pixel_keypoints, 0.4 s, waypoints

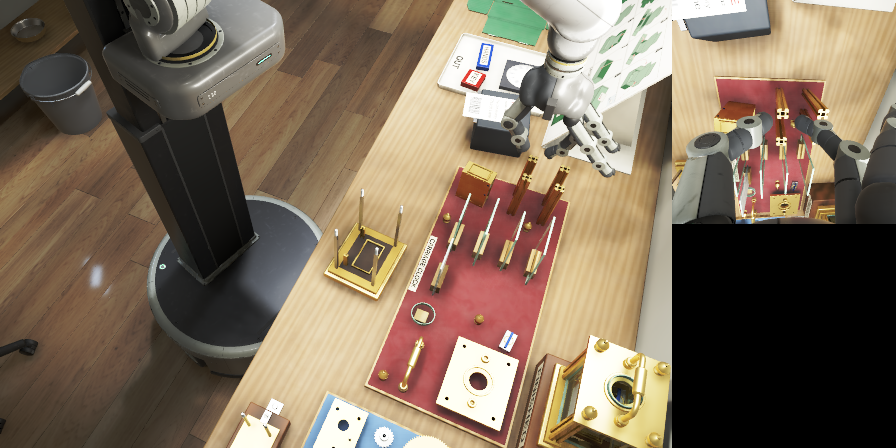R 374 -145 972, 9 58 81, 91 29 -31, 26, tips 0 -26 176, 30 122 159, 0 24 178, -30 122 159. Base. Camera 885, -1 -56 -83

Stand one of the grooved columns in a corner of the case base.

R710332535681398532709408531t500500500i500503497m500500500r500503497 B500500500
